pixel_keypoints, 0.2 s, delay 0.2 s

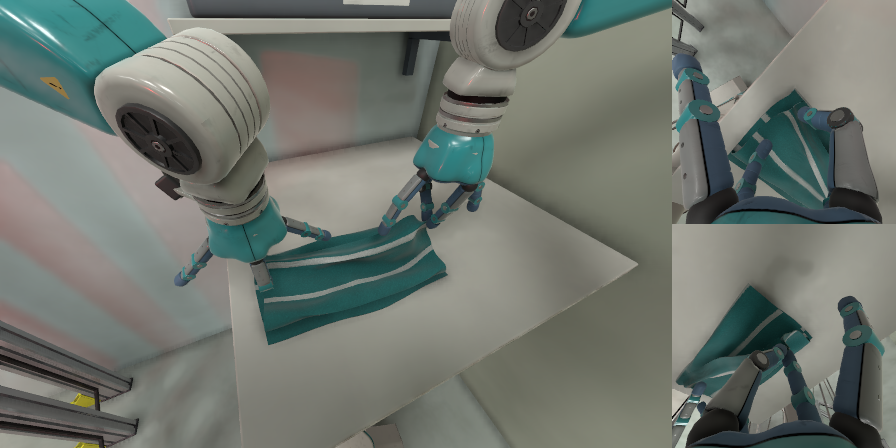R 137 -11 324, 0 74 67, 33 63 -70, 0, tips 0 -5 125, 76 0 121, 0 5 127, -75 0 122. L -105 50 314, -10 56 82, -38 -78 49, 44, tips 0 29 123, 95 0 110, 0 -29 123, -96 0 108. Base. Head -6 42. Camera 297, 0 -74 -67

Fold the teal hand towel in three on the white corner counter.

R624362500t500532474i500500500m500455459r500500500 L406462592426530539431572550t500495499i501500499m500507499r501500501 B500500500
